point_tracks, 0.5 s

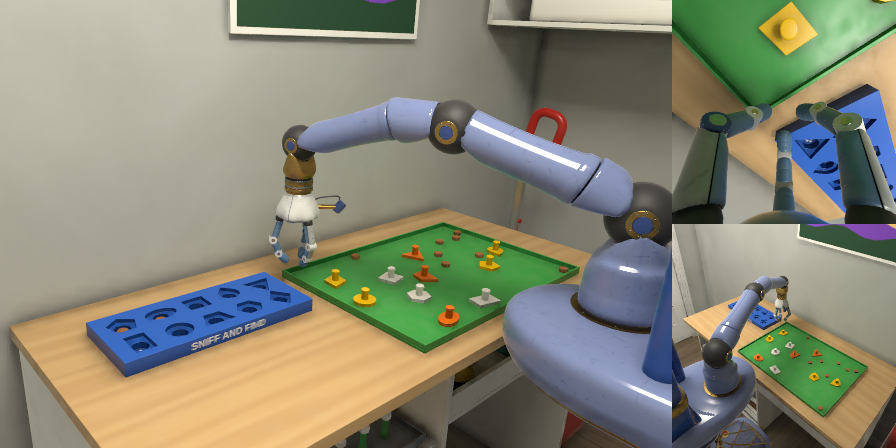R -86 71 1280, -5 94 33, -37 29 -88, 32, tips 0 -24 147, 20 12 147, -20 12 147. Base. Camera 553, 5 -95 -32
0: (297.3, 203.2, 1.240)
1: (300.7, 251.4, 1.303)
2: (290.5, 259.5, 1.257)
3: (0.000, -0.024, 0.147)
4: (0.020, 0.012, 0.147)
5: (-0.020, 0.012, 0.147)
base: (0.000, 0.000, 0.000)

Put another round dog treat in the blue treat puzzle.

0: (297.1, 203.1, 1.239)
1: (300.7, 251.4, 1.302)
2: (290.4, 259.5, 1.257)
4: (0.021, 0.012, 0.147)
5: (-0.021, 0.012, 0.147)
base: (0.000, -0.097, -0.001)
